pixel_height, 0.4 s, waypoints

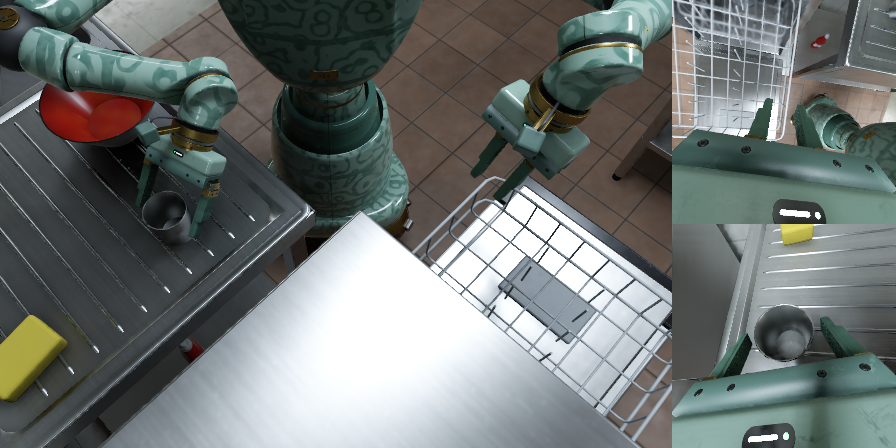R -285 774 417, -38 66 -64, -86 0 51, 96. L 187 627 383, -33 93 -14, -63 -11 77, 31. Camera 833, -2 89 45, 100 3 0

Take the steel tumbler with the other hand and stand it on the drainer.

R167209068500500500500 L491178206500500500500
